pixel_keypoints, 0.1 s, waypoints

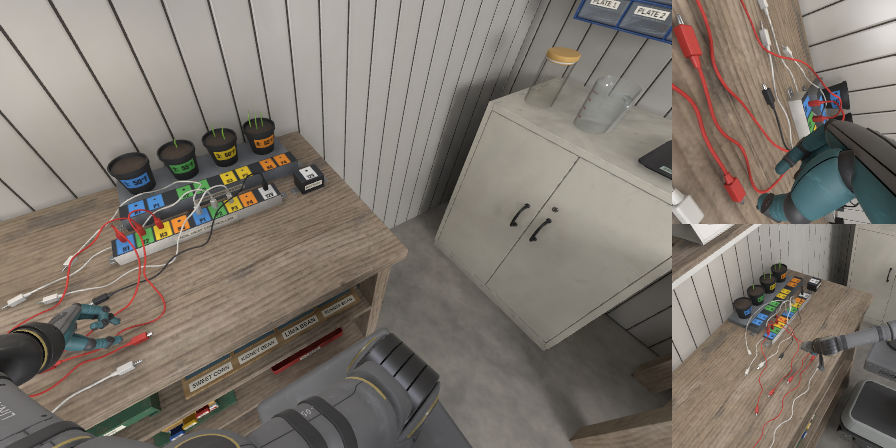R -383 183 515, 40 41 82, -51 -65 57, 13, tips 13 21 104, 13 58 105, 5 37 62. Base. Head -30 49. Camera 571, 0 -66 -75

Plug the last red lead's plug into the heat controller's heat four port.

R194652512282674511280653505t500500500i500500500m500500500 B500499500 E502500
